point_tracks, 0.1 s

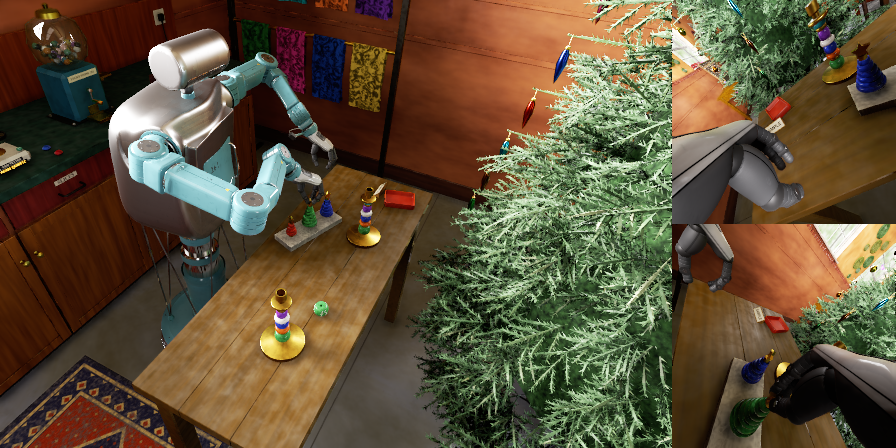R -88 -84 1448, -2 76 65, 96 -17 22, 2, tips 16 37 124, 24 52 126, 7 56 125. L -54 -241 1695, -6 76 64, -98 -18 12, 30, tips 15 -24 124, 24 -69 126, 6 -69 125. Base. Camera 1010, 6 -76 -64
0: (308.6, 169.6, 1.370)
1: (306.4, 199.3, 1.446)
2: (312.5, 198.3, 1.451)
3: (0.016, 0.037, 0.124)
4: (0.024, 0.052, 0.126)
5: (0.007, 0.056, 0.125)
10: (322.8, 136.7, 1.617)
11: (315.7, 162.3, 1.698)
12: (327.7, 164.3, 1.691)
13: (0.015, -0.024, 0.124)
14: (0.024, -0.069, 0.126)
15: (0.006, -0.069, 0.125)
base: (0.000, 0.000, 0.000)

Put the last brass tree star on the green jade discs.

0: (308.6, 169.6, 1.370)
1: (306.6, 199.1, 1.447)
2: (312.4, 198.9, 1.449)
3: (0.018, 0.047, 0.121)
4: (0.022, 0.046, 0.124)
5: (0.006, 0.052, 0.122)
10: (322.9, 136.8, 1.617)
11: (315.8, 162.4, 1.698)
12: (327.7, 164.3, 1.692)
13: (0.015, -0.023, 0.124)
15: (0.007, -0.069, 0.125)
